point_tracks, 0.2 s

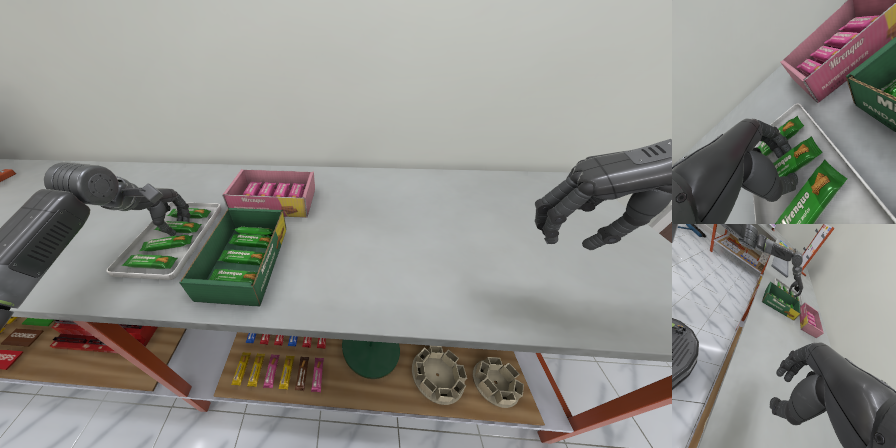R 322 16 347, -2 74 67, -93 -26 26, 31, tips 15 24 125, 24 70 125, 6 70 125, -10 40 66, -21 39 59. L -404 2 646, 2 73 68, -13 68 -72, 30, tips 15 -24 124, 24 -69 125, 6 -69 125, -10 -40 65, -21 -40 59. Base. Head 4 28. Camera 1222, -2 -75 -66
0: (645.4, 153.9, 0.266)
1: (593.8, 240.3, 0.340)
2: (549.7, 229.9, 0.353)
3: (0.015, 0.024, 0.125)
4: (0.024, 0.070, 0.125)
5: (0.006, 0.070, 0.125)
6: (-0.010, 0.040, 0.066)
7: (-0.021, 0.039, 0.059)
10: (151.9, 184.7, 0.564)
11: (170.2, 230.9, 0.628)
12: (181.6, 217.4, 0.664)
13: (0.015, -0.024, 0.124)
14: (0.024, -0.069, 0.125)
15: (0.006, -0.069, 0.125)
16: (-0.010, -0.040, 0.065)
17: (-0.021, -0.040, 0.059)
base: (0.000, 0.000, 0.000)
head: (0.069, 0.489)

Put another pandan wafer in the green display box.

0: (645.5, 153.9, 0.266)
1: (593.9, 240.4, 0.340)
2: (549.6, 229.9, 0.354)
3: (0.015, 0.023, 0.124)
7: (-0.022, 0.039, 0.059)
10: (150.8, 182.8, 0.561)
11: (171.2, 227.3, 0.631)
12: (179.1, 218.1, 0.655)
13: (0.016, -0.033, 0.122)
14: (0.023, -0.064, 0.124)
15: (0.006, -0.067, 0.124)
16: (-0.010, -0.040, 0.062)
17: (-0.020, -0.040, 0.056)
